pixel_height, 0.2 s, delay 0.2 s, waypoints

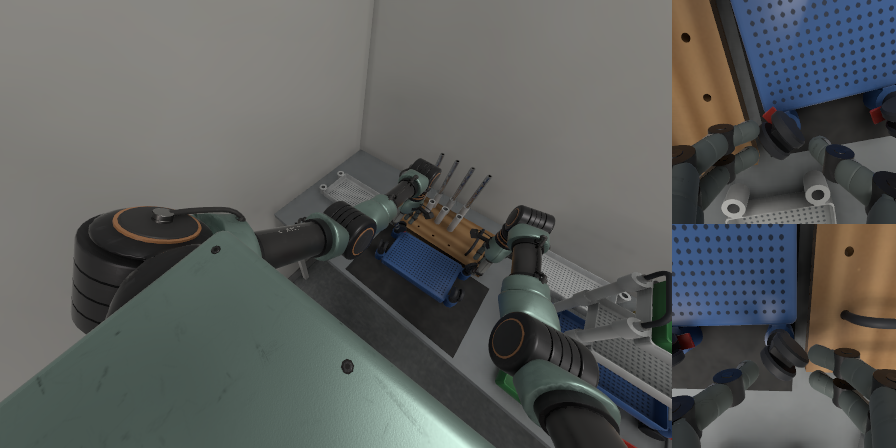R 458 672 306, 0 100 0, 61 0 79, 39, tips 0 -29 145, 12 27 146, -12 28 147. L 245 673 475, 0 100 0, -84 0 -55, 39, tips 0 28 146, 12 -27 147, -12 -28 147. Base. Head 37 55. Camera 768, 0 82 57, 100 0 0

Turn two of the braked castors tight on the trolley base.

R477264093500418500499t500500500i500500500m500500500 L402222092501418500500t500501500i500500500m500501500 B500500500
